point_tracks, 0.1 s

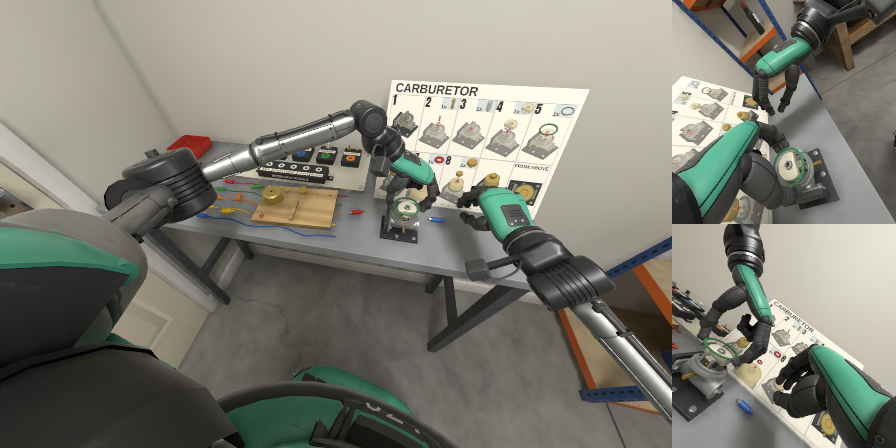R 279 -31 486, -1 -3 100, -7 -100 -3, 8, tips 15 35 124, 21 58 125, 4 58 125, -12 59 122, -28 61 110. L 166 -44 516, 5 64 77, -100 -1 7, 56, tips 15 -10 124, 24 -80 125, 6 -81 125, -10 -40 63, -21 -39 57. Base. Head 21 45. Camera 467, -3 -64 -77
0: (506.4, 206.3, 0.366)
1: (463.9, 215.3, 0.486)
2: (463.2, 202.5, 0.485)
3: (0.015, 0.035, 0.124)
4: (0.021, 0.058, 0.125)
5: (0.004, 0.058, 0.125)
6: (-0.012, 0.059, 0.122)
7: (-0.028, 0.061, 0.110)
10: (419.4, 159.3, 0.424)
11: (390.3, 203.8, 0.519)
12: (423.8, 203.8, 0.514)
13: (0.015, -0.010, 0.124)
14: (0.024, -0.080, 0.125)
15: (0.006, -0.081, 0.125)
16: (-0.010, -0.040, 0.063)
17: (-0.021, -0.039, 0.057)
base: (0.000, 0.000, 0.000)
head: (0.375, 0.790)

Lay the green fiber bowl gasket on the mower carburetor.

0: (506.4, 206.3, 0.365)
1: (463.9, 215.3, 0.486)
2: (463.2, 202.4, 0.485)
3: (0.015, 0.036, 0.125)
10: (419.5, 161.5, 0.427)
11: (393.8, 205.4, 0.521)
12: (420.6, 205.4, 0.517)
13: (0.015, -0.013, 0.124)
14: (0.023, -0.079, 0.125)
15: (0.006, -0.078, 0.124)
